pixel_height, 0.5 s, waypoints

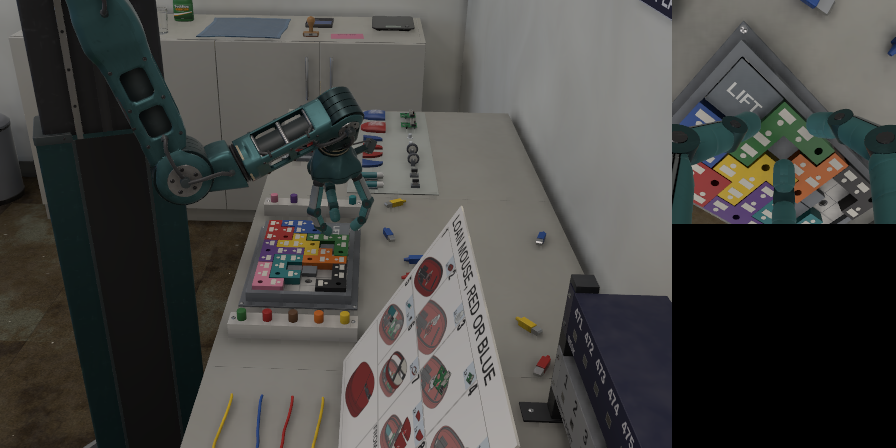R 8 623 1172, 8 100 -2, 23 -3 -97, 42, tips 0 -30 153, 25 14 152, -25 15 153. Base. Camera 687, 0 47 88, 100 0 0

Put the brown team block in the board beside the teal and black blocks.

R379216078494466462515t500493500i507504500m493503500 B500500500
